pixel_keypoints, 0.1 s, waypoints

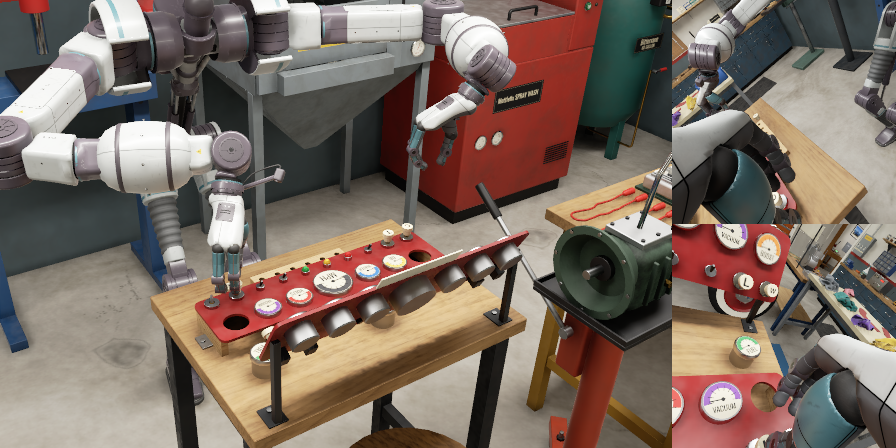R -210 111 1509, -3 87 49, -11 48 -87, 30, tips 22 32 154, 34 83 154, 9 83 154. L 227 -154 1777, -3 86 51, 95 -13 29, 30, tips 21 -32 153, 34 -83 155, 9 -83 154. Base. Camera 1806, 3 -86 -51

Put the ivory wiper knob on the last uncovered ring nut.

R394502501399568503393590499t499499499i500502500m501501500 L599333500602401500586404501t500499501i500500500m500500500 B500500500
